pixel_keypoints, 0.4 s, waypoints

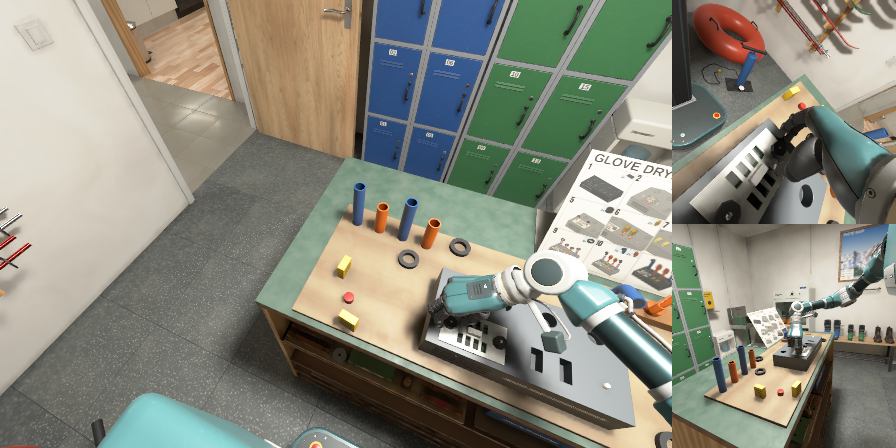R 243 201 635, 1 61 79, -99 -8 8, 35, tips 15 22 125, 24 72 126, 7 72 126, -10 40 66, -21 39 60. Base. Camera 732, 0 -62 -79

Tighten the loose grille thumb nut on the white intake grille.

R633603504619631520608652484t500506500i500493500m500494500r500500500l500500500
